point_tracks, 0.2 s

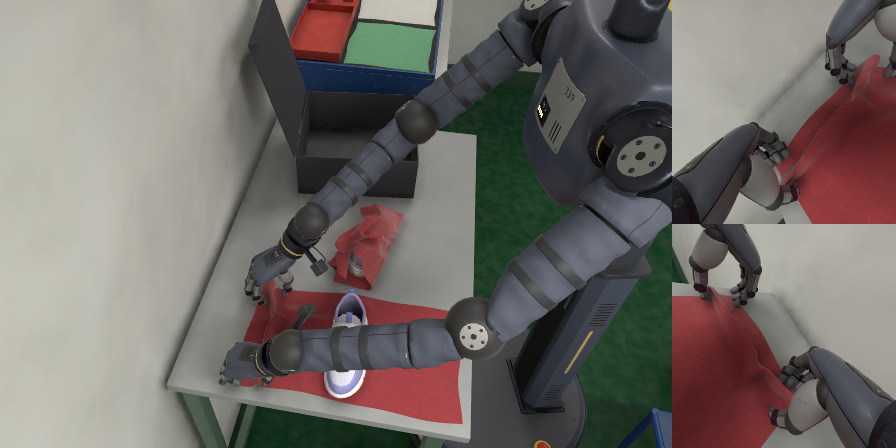R -144 163 1261, -1 68 74, -94 25 -24, 35, tips 14 18 124, 21 67 125, 4 70 125, -12 68 121, -27 91 109. L -169 305 1130, -1 67 74, 92 31 -26, 35, tips 15 -18 124, 21 -68 126, 4 -68 125, -12 -67 122, -28 -90 109. Base. Camera 1055, 0 -68 -74
0: (266.9, 262.1, 1.173)
1: (282.9, 292.0, 1.268)
2: (259.1, 298.8, 1.254)
3: (0.014, 0.018, 0.124)
4: (0.021, 0.067, 0.125)
5: (0.004, 0.070, 0.125)
6: (-0.012, 0.068, 0.121)
7: (-0.027, 0.091, 0.109)
10: (245.3, 343.7, 1.041)
11: (263.6, 379.2, 1.123)
12: (239.7, 368.9, 1.138)
13: (0.015, -0.018, 0.124)
14: (0.021, -0.068, 0.126)
15: (0.004, -0.068, 0.125)
16: (-0.012, -0.067, 0.122)
17: (-0.028, -0.090, 0.109)
base: (0.000, 0.000, 0.000)

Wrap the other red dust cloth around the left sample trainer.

0: (267.8, 263.1, 1.174)
1: (282.1, 293.4, 1.268)
2: (261.7, 299.3, 1.256)
3: (0.015, 0.021, 0.124)
4: (0.021, 0.062, 0.125)
5: (0.004, 0.066, 0.125)
6: (-0.012, 0.063, 0.121)
10: (247.5, 344.4, 1.043)
11: (263.2, 378.9, 1.126)
12: (243.0, 370.1, 1.138)
13: (0.015, -0.022, 0.124)
14: (0.021, -0.062, 0.126)
15: (0.004, -0.063, 0.125)
16: (-0.012, -0.061, 0.122)
17: (-0.028, -0.091, 0.109)
